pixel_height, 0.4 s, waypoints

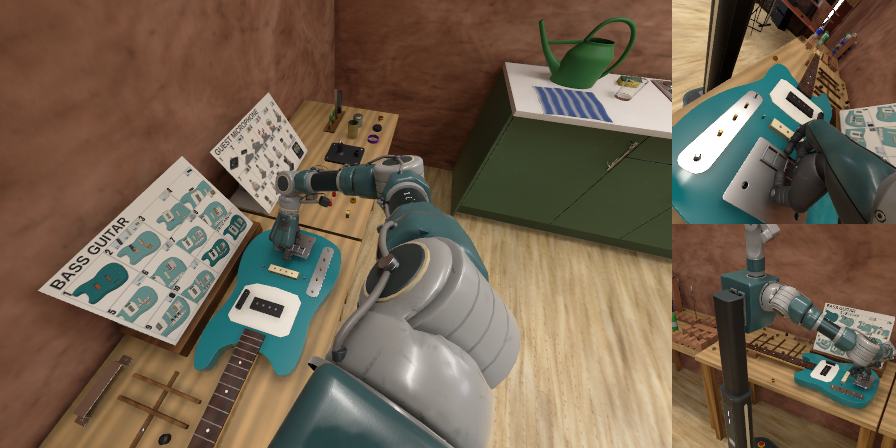R -137 689 412, 1 100 1, -29 1 -96, 16, tips 18 25 107, 17 67 109, 6 45 63, -10 42 56, -22 42 50. Base. Head -57 53. Camera 769, 0 80 60, 100 0 0

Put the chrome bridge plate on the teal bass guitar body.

R292252068503497497485t498515493i503483491m500500500r500501500l500500500 B500500500 E500500
